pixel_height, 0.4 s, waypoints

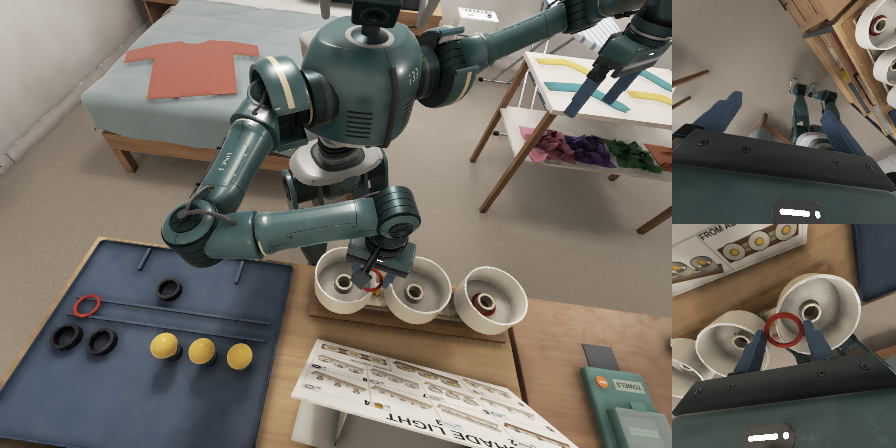R 108 568 284, -2 100 -1, -95 -2 31, 53. L 531 335 561, 0 100 0, -89 0 -46, 110. Base. Camera 736, 5 81 58, 100 -7 0

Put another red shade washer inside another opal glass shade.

R416279152500498499490 L591102401500500500500
